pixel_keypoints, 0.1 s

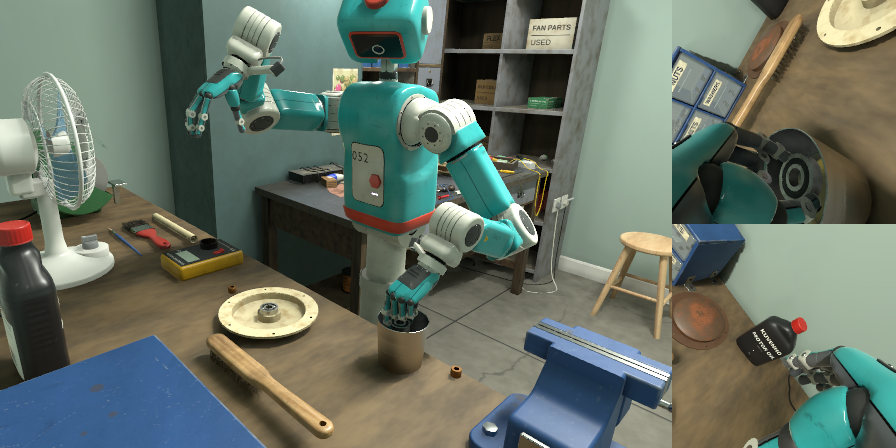R -177 -143 711, -2 94 33, -73 21 -65, 63, tips 10 -8 81, 14 69 82, 3 70 83, -8 70 80, -19 69 68. L 95 145 695, -4 93 35, 86 -15 49, 16, tips 10 -13 82, 10 -49 83, 4 -29 43, -7 -27 39, -14 -26 35. Camera 1288, 2 -95 -33

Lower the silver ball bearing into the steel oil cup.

R379233500 L570534500568641495557646505t501493499i500508499m500500500r500501500l500500500
